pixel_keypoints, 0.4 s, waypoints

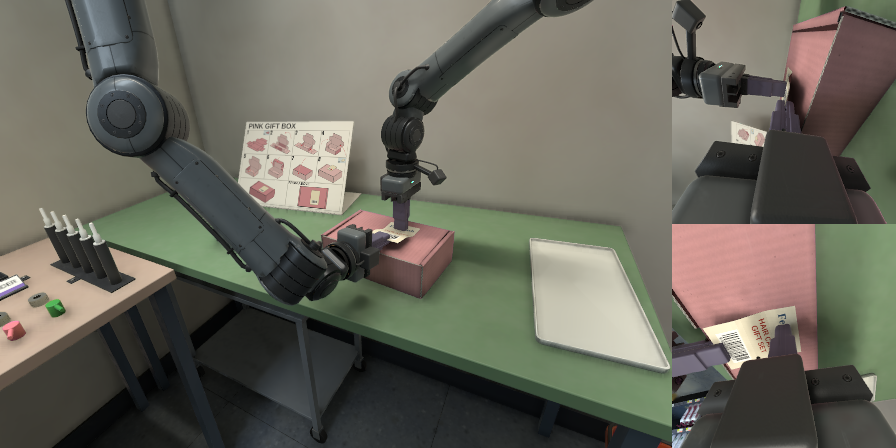R 151 0 775, 7 90 44, 61 -39 69, 0. L 96 31 708, 64 -25 73, -2 94 34, 0. Base. Camera 445, -7 -89 -44

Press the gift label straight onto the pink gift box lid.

R564428503562504503566499503 L506551486541532489541514485 B500500500
